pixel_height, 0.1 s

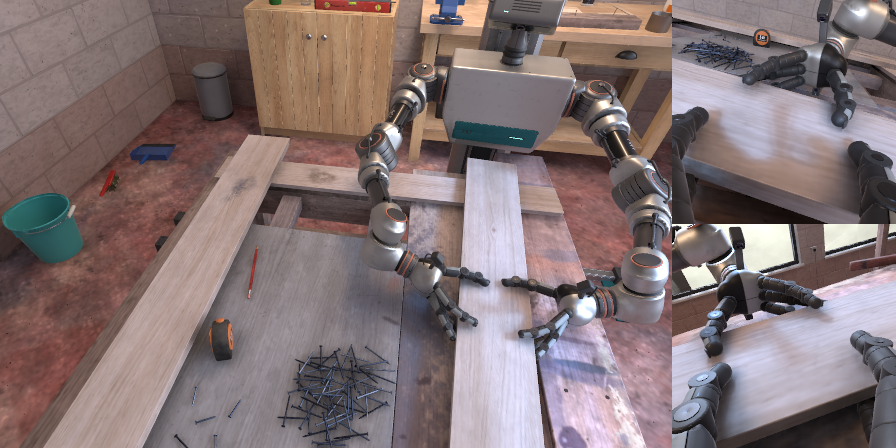R 303 718 543, 87 23 -43, -47 13 -87, 126, tips 0 -56 150, 23 64 149, 0 106 126, -23 64 149. L 394 719 521, -97 22 9, 6 -12 99, 126, tips 0 66 147, 23 -70 147, 0 -105 126, -23 -76 144. Base. Camera 765, 0 67 74, 100 0 0

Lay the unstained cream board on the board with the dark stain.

R479295050496491501500t500510502i500496501m500475515r500496501 L511302048495508501500t500509497i500492497m500518511r500498499 B500500500
